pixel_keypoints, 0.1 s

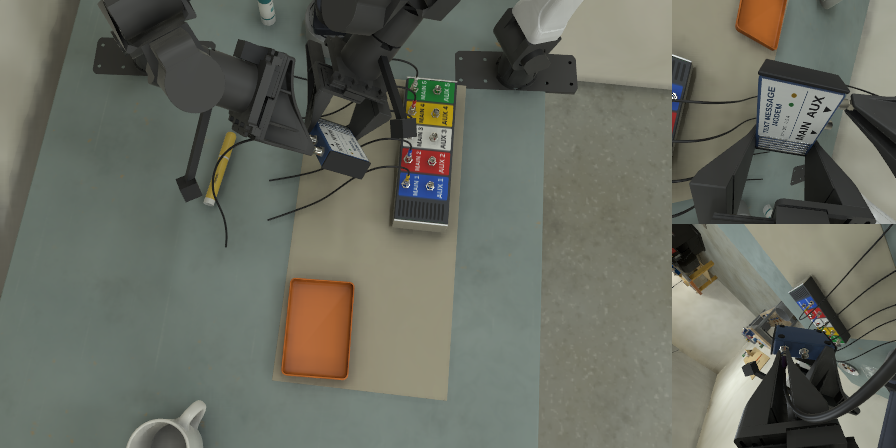R -39 -92 762, 84 21 50, -43 -31 85, 7. L -9 -116 832, -51 56 65, -85 -20 -49, 60. Camera 929, -1 -29 -96

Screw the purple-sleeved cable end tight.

R374340500469392505464378496 L542269500469357503514378497
